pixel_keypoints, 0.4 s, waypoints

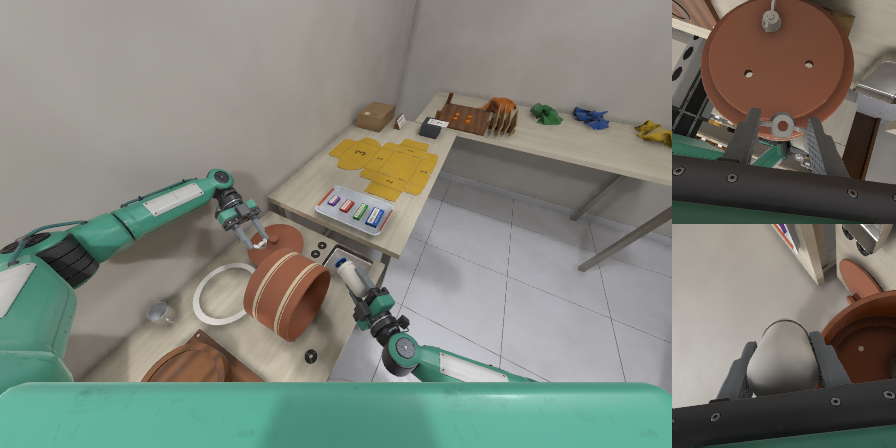R 52 153 623, -43 -63 64, -40 77 50, 49. L -239 52 683, 56 83 3, 60 -43 68, 45. Base. Head 0 48. Camera 769, 0 -67 -75

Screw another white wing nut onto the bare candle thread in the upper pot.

R533655557504598535497620516 L402501573431538559418549560 B500500500
